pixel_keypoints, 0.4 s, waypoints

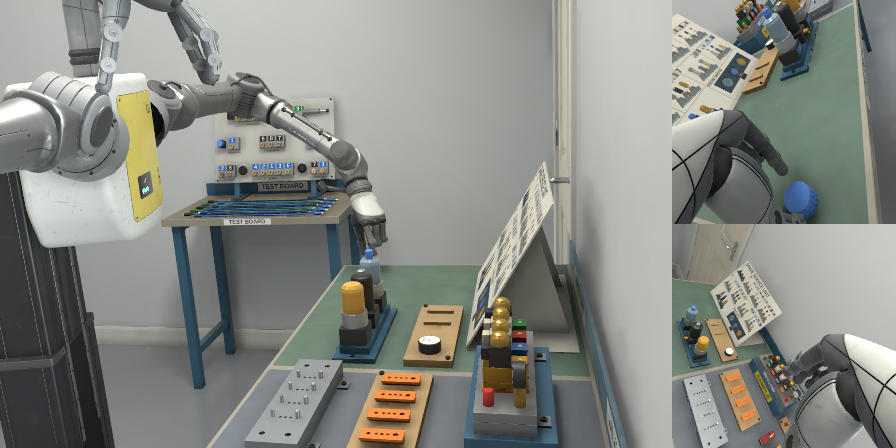R -215 -175 840, 8 97 24, 93 -16 33, 104, tips 9 -10 133, 25 112 135, 7 113 135, -11 113 131. L 78 71 1737, 8 97 24, -36 -20 91, 26, tips 14 -21 134, 17 -81 136, 6 -47 80, -11 -44 71. Base. Camera 535, -8 -97 -24

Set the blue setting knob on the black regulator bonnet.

R306132500t500500500i500500500r500500500 L528484502528551500534557504t500500500i500500500m500500500r500500500 B500500500
